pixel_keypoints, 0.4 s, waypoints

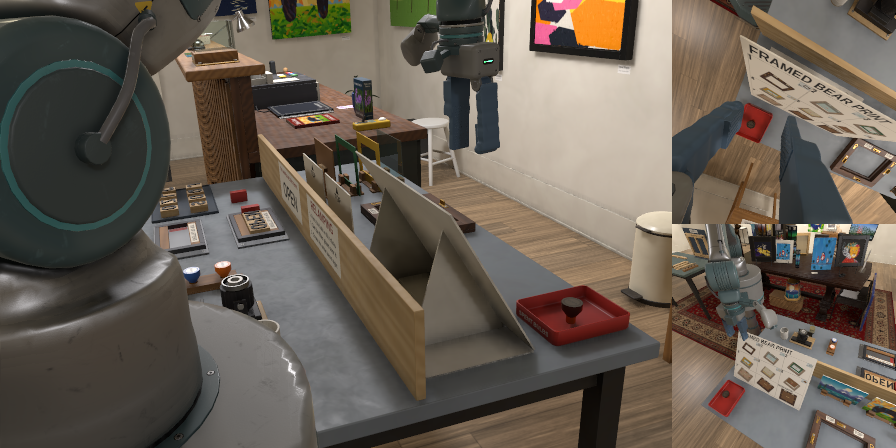R 195 -129 914, 8 93 37, -45 -29 84, 50. Base. Camera 559, -7 -93 -36

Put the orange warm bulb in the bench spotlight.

R631261501645385501616374501 B402573504
